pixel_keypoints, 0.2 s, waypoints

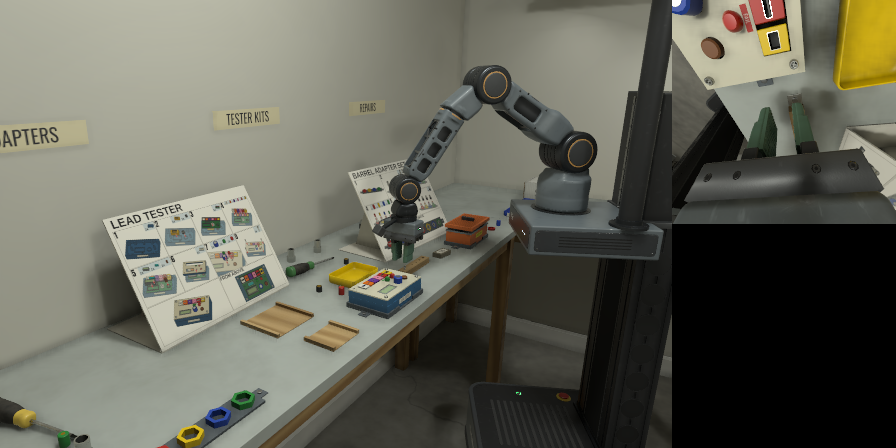R 183 88 1368, 0 96 27, -81 -16 57, 23. Base. Camera 540, -1 -96 -28

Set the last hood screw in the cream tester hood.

R568482525574545525560541524 B500500500
